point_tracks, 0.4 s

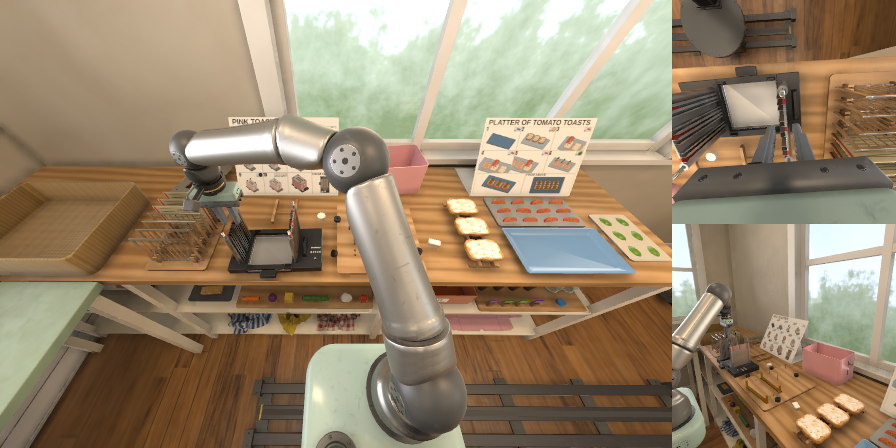R -301 -12 640, 0 64 77, -100 3 -2, 24. Base. Camera 1480, 0 -64 -77
0: (211.9, 186.5, 0.548)
1: (237.3, 218.5, 0.641)
2: (221.9, 218.9, 0.640)
base: (0.000, 0.000, 0.000)

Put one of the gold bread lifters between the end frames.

0: (228.6, 169.9, 0.516)
1: (253.0, 207.4, 0.606)
2: (236.5, 205.2, 0.611)
